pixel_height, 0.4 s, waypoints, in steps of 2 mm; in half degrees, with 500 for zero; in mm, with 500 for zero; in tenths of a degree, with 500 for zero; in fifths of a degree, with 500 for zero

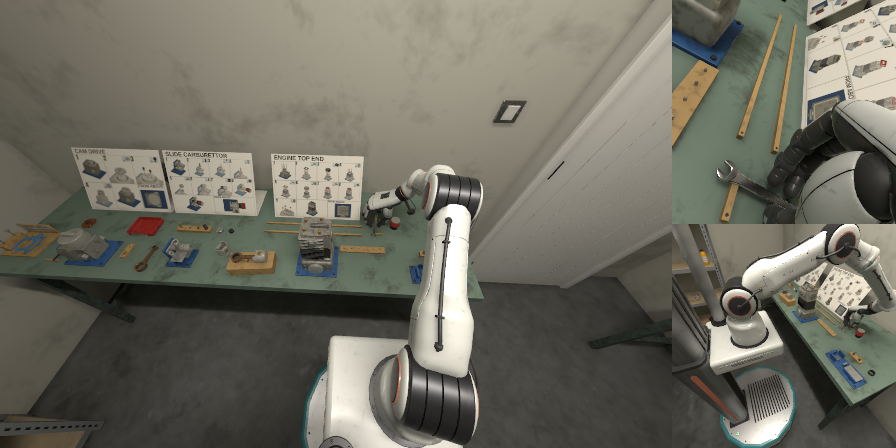R 189 810 693, -1 100 -1, -96 0 27, 17, tips 21 50 176, 33 89 178, 9 88 177, -14 57 92, -30 56 83. Base. Head 3 49. Camera 1632, 0 76 65, 100 0 0

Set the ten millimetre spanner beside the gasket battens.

R375223408500500500505t500494501i501499501m500500501r500500501l500501501 B500500500 E501500
